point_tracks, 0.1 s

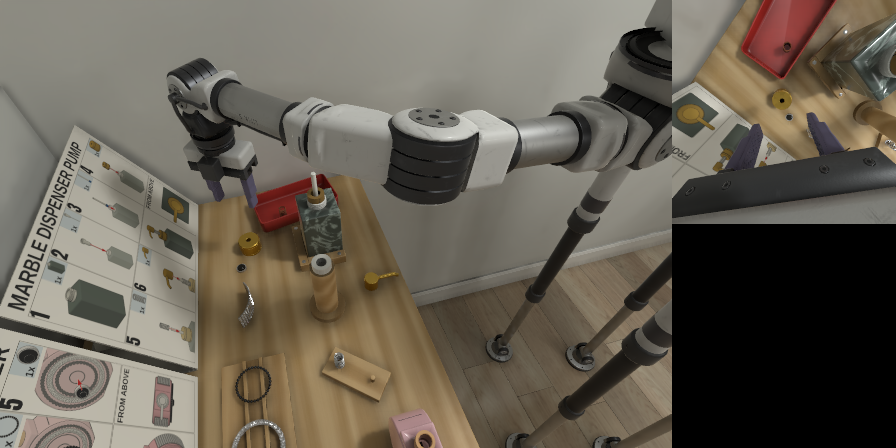R -192 -51 727, 6 68 73, 95 18 -26, 62. Base. Camera 644, -6 -67 -74
0: (216.0, 143.8, 0.639)
1: (215.7, 192.6, 0.737)
2: (253.5, 199.8, 0.716)
base: (0.000, 0.000, 0.000)

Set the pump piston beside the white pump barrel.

0: (225.4, 121.1, 0.607)
1: (232.0, 176.7, 0.701)
2: (255.3, 180.7, 0.689)
